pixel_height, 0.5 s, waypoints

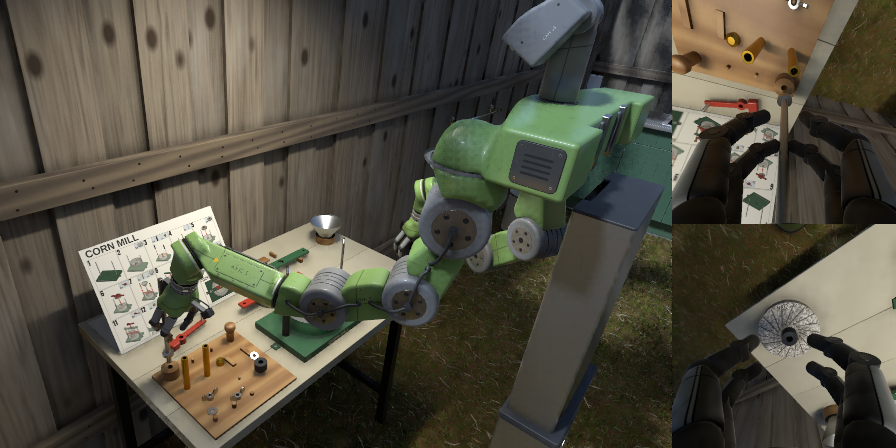R 314 803 1367, -4 99 13, -95 0 -33, 52, tips 19 -34 147, 18 34 147, -18 34 147, -18 -34 147. L -343 765 884, -31 94 15, -43 0 -90, 30, tips 19 23 147, 18 -23 147, -18 -11 143, -18 12 144. Base. Camera 932, 3 46 89, 100 -7 0

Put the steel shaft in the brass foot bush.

R410253130500500500501t499500500i500500500m500500500r500500500 L172322174500500500501t500500500i500500500m500513494r500487493 B500500500
